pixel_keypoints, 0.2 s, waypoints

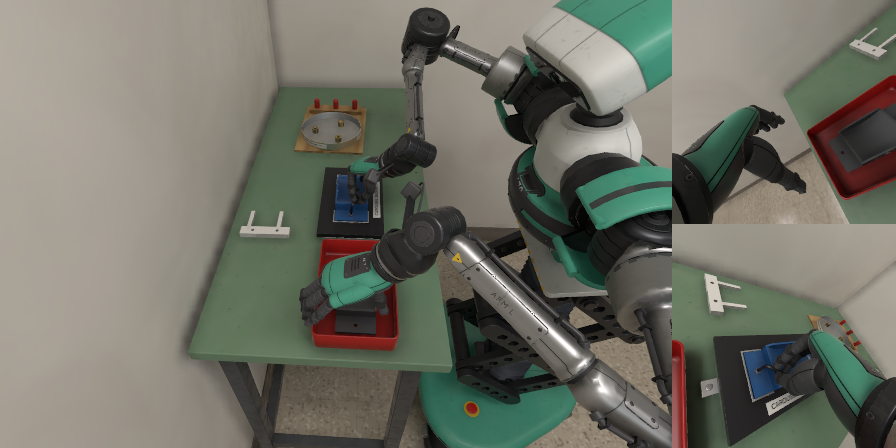R 56 -64 947, -9 68 73, -69 -57 44, 0, tips 15 38 124, 25 52 126, 6 54 125, -10 43 56, -22 42 51. L 18 129 616, 2 71 70, 100 5 -7, 96, tips 15 10 124, 21 -102 125, 4 -104 125, -12 -104 121, -28 -102 104. Base. Camera 695, -2 -71 -71

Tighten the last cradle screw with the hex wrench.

R530403492526466495521457497t503516494i497491496m499493496r500500499l500500501 L511546500547624500474618500t500501500i500499500m500501500r500500500l500498500 B500500500
